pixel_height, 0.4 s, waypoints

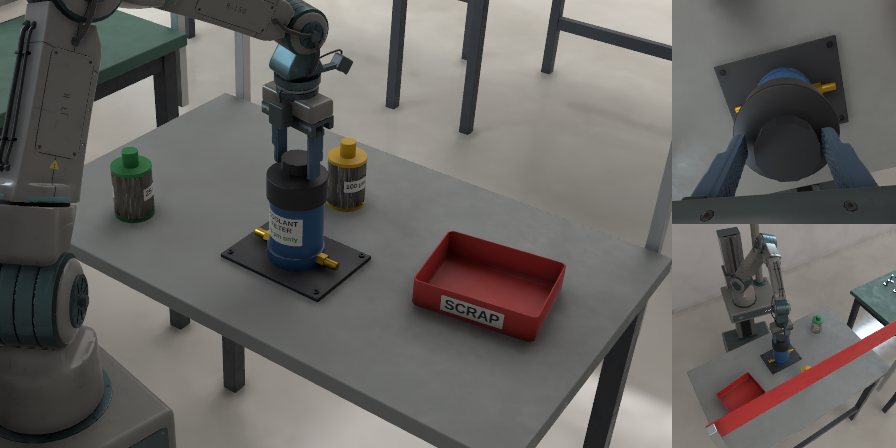R -32 776 1361, 1 100 0, 71 -1 -70, 64. Camera 959, 2 55 84, 100 -4 0

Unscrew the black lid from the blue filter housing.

R296161183500501500460
